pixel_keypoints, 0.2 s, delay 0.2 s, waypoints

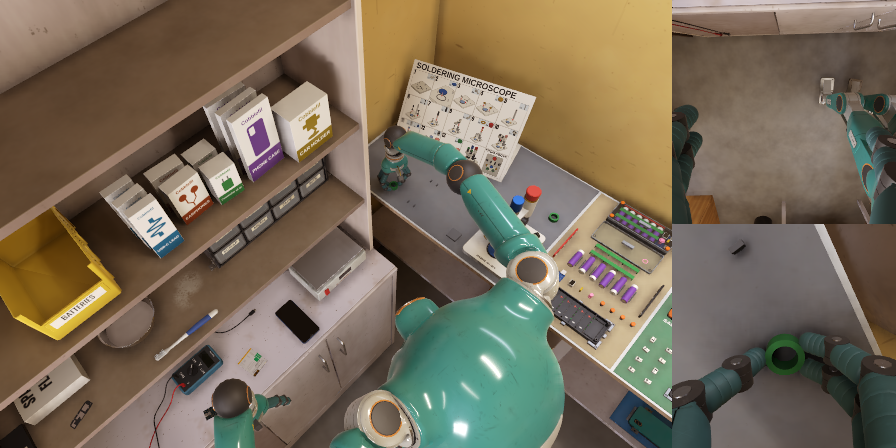R 201 -140 1664, 8 54 84, -96 26 -7, 24, tips 0 -22 146, 12 20 147, -12 19 147. L -174 455 1095, 9 54 84, 77 -57 28, 126, tips 0 75 145, 12 -74 147, -12 -74 147. Base. Camera 1350, -9 -54 -84

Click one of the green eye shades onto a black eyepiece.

R555396472558430473551433474t500522491i500484494m500483494 L411777500449762500397827500 B500500500
